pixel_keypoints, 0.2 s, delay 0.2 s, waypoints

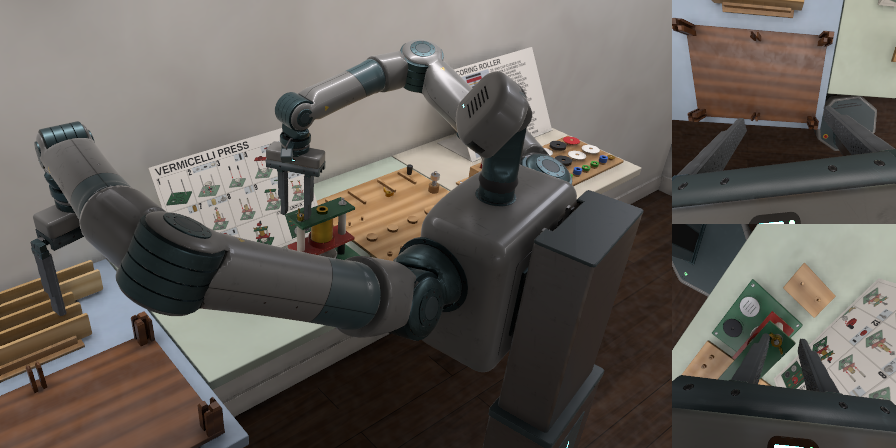R -96 -32 1651, -3 83 56, -95 -20 25, 47. L -403 104 1157, -2 83 56, 64 -41 65, 128. Base. Camera 1080, 3 -83 -56

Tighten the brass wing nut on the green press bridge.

R464419501476487501452480500 L249502500297561500221622500 B500500500
